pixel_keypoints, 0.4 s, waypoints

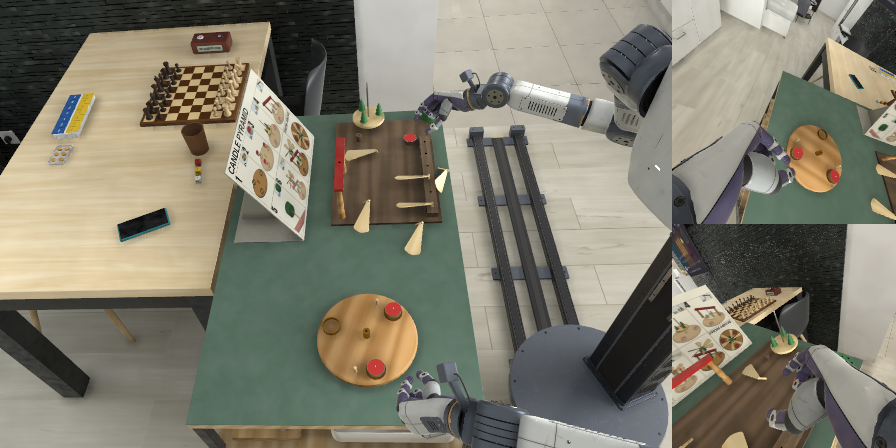R 245 -283 1449, -63 69 36, -35 -67 66, 34, tips 15 13 124, 15 81 125, 6 44 74, -10 40 66, -21 39 60. L 141 276 917, 5 -27 96, 83 -53 -19, 0, tips 15 -37 124, 16 -57 126, 6 -44 74, -10 -40 66, -22 -39 59. Base. Camera 1084, -9 -64 -77

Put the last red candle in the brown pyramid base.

R612305554587358564580340565t500500500i500500500m500500499r500500500l500500500 L585794500t500500500i500500500m500500500r500500500l500500500
